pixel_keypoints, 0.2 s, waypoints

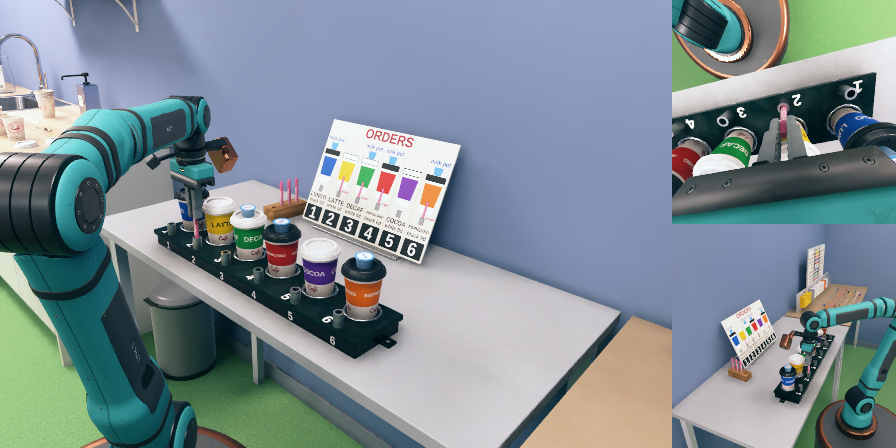R -327 -27 1228, -2 93 37, -72 -27 64, 9. Base. Camera 572, 2 -93 -37

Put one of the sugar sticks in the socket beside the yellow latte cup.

R356412503363489505357485501 B500500500
